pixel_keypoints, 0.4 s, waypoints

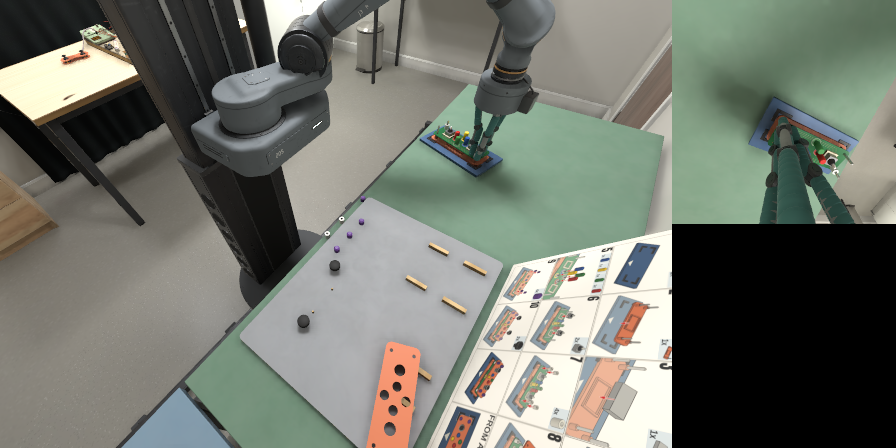R 373 -188 795, 6 62 78, -96 26 -14, 11. Base. Camera 572, -5 -62 -78

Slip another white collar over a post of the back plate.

R655330500647389501631395499 B500500500
